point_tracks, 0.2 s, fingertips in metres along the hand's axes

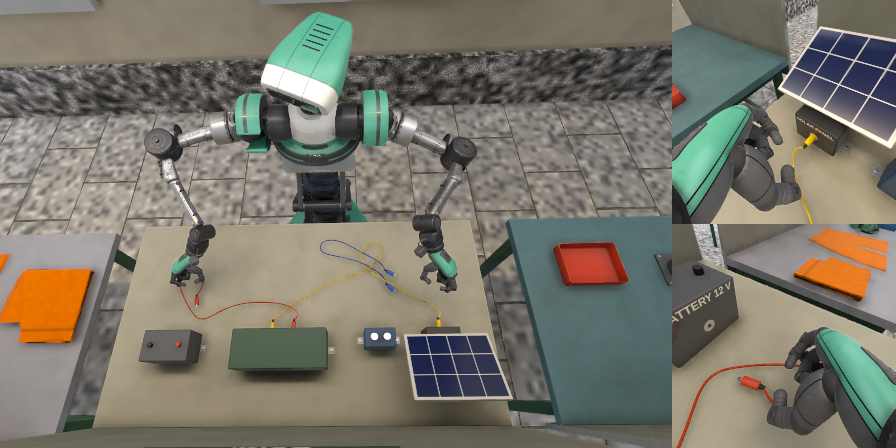R -510 215 1200, 12 80 58, -98 19 -6, 16, tips 17 25 107, 18 69 108, 7 43 74, -10 40 66, -21 40 60. L 307 197 1063, -20 76 62, -87 -42 25, 16, tips 17 -25 106, 17 -69 108, 6 -44 74, -10 -41 66, -22 -39 60. Base. Camera 1211, -3 -44 -90
0: (177.2, 258.6, 1.130)
1: (195.6, 282.9, 1.201)
2: (185.4, 284.9, 1.199)
3 thumb: (0.017, 0.025, 0.107)
4 index: (0.018, 0.069, 0.108)
5 middle: (0.007, 0.043, 0.074)
6 ring: (-0.010, 0.040, 0.066)
7 little: (-0.021, 0.040, 0.060)
10: (448.6, 259.3, 0.990)
11: (427.8, 283.4, 1.068)
12: (438.6, 288.8, 1.059)
13 thumb: (0.017, -0.025, 0.106)
14 index: (0.017, -0.069, 0.108)
15 middle: (0.006, -0.044, 0.074)
16 ring: (-0.010, -0.041, 0.066)
17 little: (-0.022, -0.039, 0.060)
base: (0.000, 0.000, 0.000)

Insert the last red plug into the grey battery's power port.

0: (179.1, 264.4, 1.136)
1: (197.3, 288.2, 1.207)
2: (187.1, 290.2, 1.205)
3 thumb: (0.018, 0.025, 0.107)
6 ring: (-0.010, 0.040, 0.065)
10: (448.7, 259.4, 0.990)
11: (427.8, 283.4, 1.068)
12: (438.7, 288.9, 1.059)
14 index: (0.017, -0.069, 0.107)
17 little: (-0.021, -0.039, 0.060)
